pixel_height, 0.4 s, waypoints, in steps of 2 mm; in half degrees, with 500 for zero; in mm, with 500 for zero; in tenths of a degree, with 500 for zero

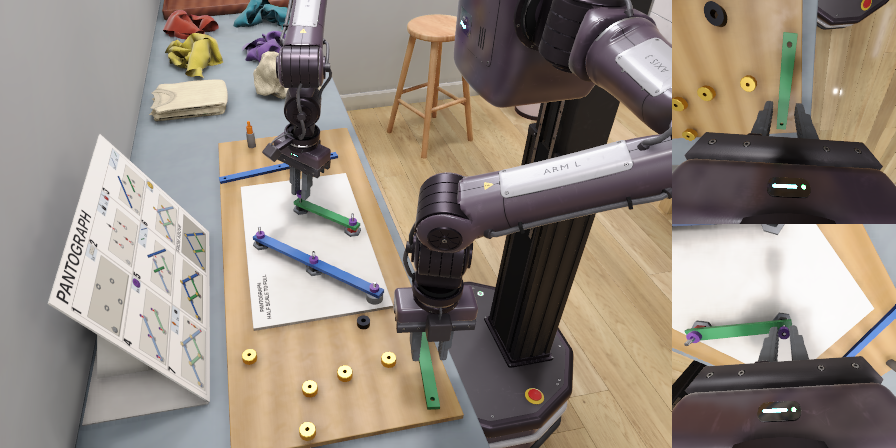R -97 688 955, -10 99 6, -83 -12 55, 16. L 120 696 537, 0 100 0, 100 0 3, 31. Base. Camera 1541, -2 63 77, 100 3 0

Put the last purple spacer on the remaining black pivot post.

R299192423493500489484 L428350422 B499500500
